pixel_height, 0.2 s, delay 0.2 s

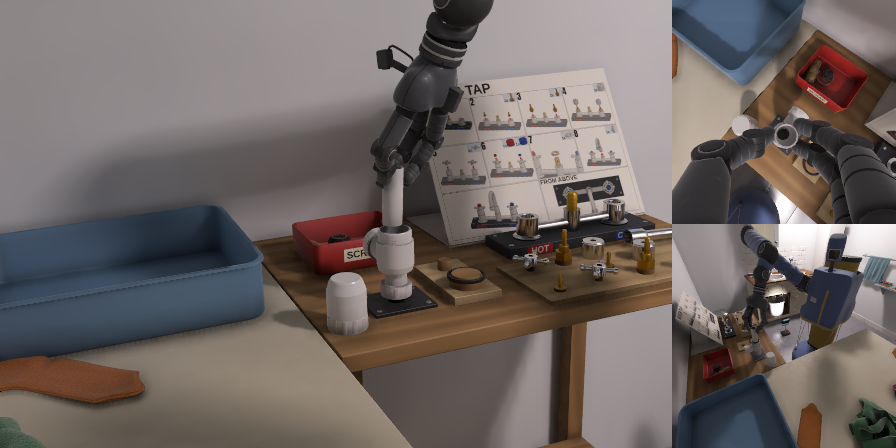R 69 304 1181, -34 91 24, 58 0 82, 20, tips 0 -22 176, 15 21 178, -15 21 178. Base. Camera 513, -1 31 95, 100 5 0

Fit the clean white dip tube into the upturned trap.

R393189180501500496485t500508497i500493498m500493498 B500500500
